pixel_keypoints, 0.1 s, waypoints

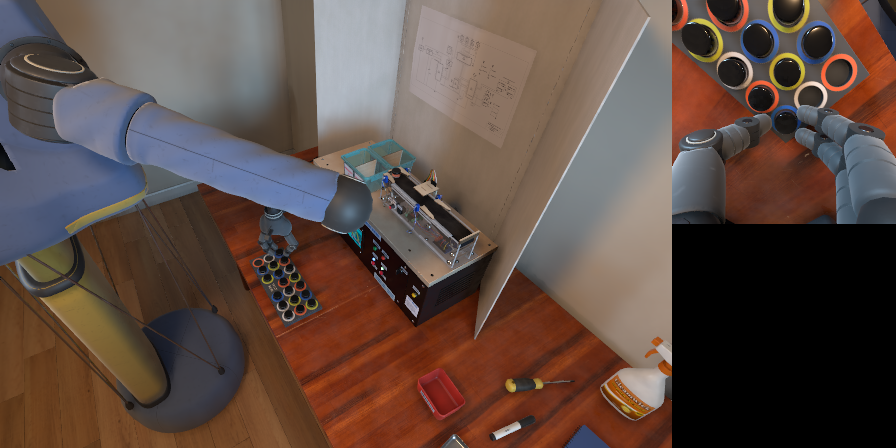R -205 95 1373, 0 70 71, -96 -21 20, 29, tips 0 -26 176, 15 24 178, -15 25 178. Base. Camera 1077, 1 -71 -71

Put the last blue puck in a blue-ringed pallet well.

R440500495450538495435532496t500500500i500500500m500501500 B500500500
